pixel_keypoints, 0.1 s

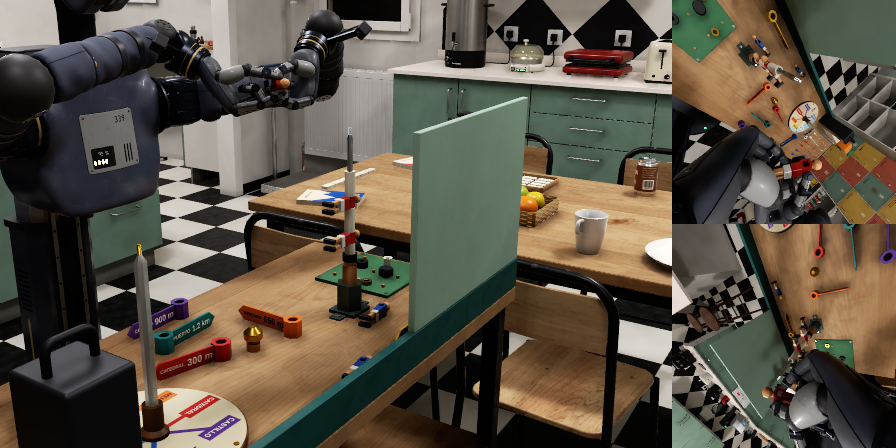R -99 -233 1336, 99 -13 -6, 13 99 10, 3, tips 15 33 124, 16 58 125, 6 44 64, -10 41 57, -22 41 51. L -101 -237 1366, -54 19 -82, -13 -98 -14, 13, tips 15 -27 124, 15 -66 126, 7 -45 65, -10 -41 59, -22 -40 53. Base. Camera 600, 0 -95 -30

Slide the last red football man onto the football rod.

R372308500440286500442302500t501510497i502489496m500501499r499502499l500500500 L480291500440279500443312500t500501500i500498500m500501506r500500504l500501503 B500500500
